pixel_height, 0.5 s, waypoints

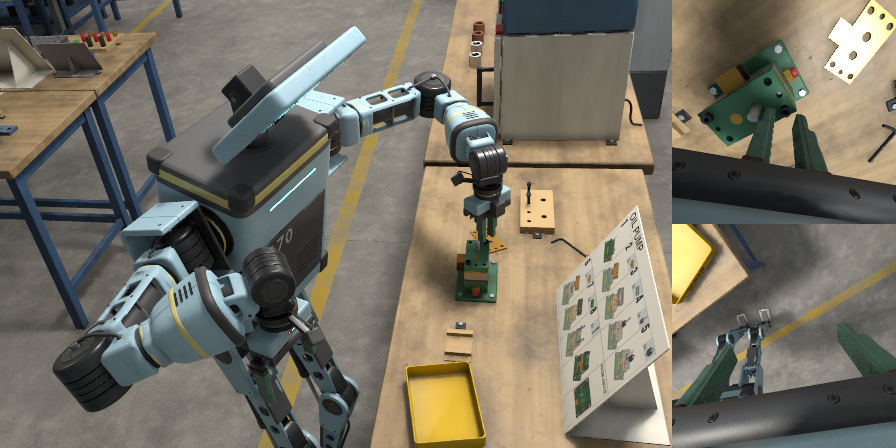R -179 875 795, 0 100 0, -53 0 -85, 110. L 250 1070 1365, 0 100 0, 82 0 57, 21. Base. Camera 1196, -7 59 81, 99 11 0

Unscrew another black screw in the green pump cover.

R289370321 L485237110500500499500
